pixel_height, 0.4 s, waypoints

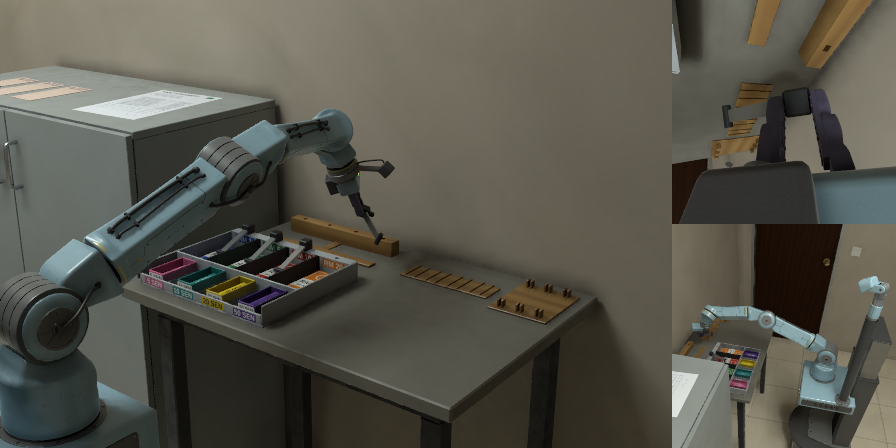R 44 593 1837, 32 92 22, 3 -24 97, 20. Base. Camera 724, 0 32 95, 100 1 0

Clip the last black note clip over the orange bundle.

R350209138515517545480 B500500500
